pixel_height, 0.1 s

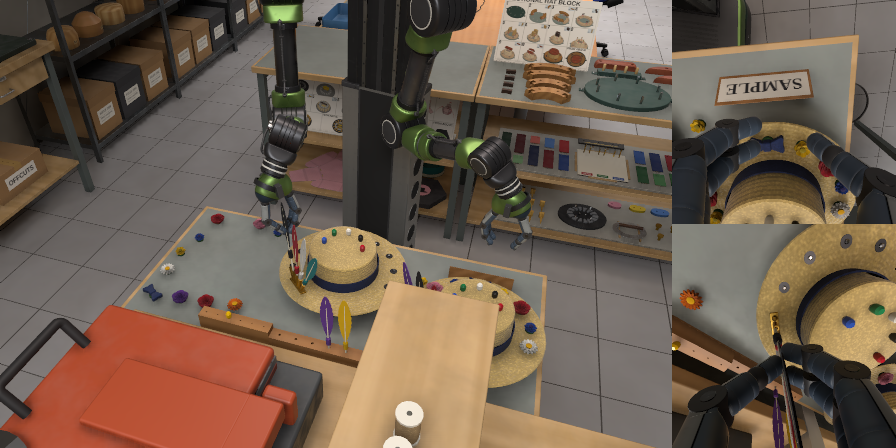R -131 869 1074, 21 97 -13, 85 -11 51, 0, tips 0 -8 144, 12 6 146, -12 6 146. L 410 915 1073, 0 100 0, 88 0 -48, 40, tips 0 29 146, 12 -28 146, -12 -28 146. Base. Camera 1086, -1 62 78, 100 1 0

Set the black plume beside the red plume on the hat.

R285229209501500500500t500508496i500493497m500493497 L502240170500500500499t500500500i500500500m500500500 B500500500
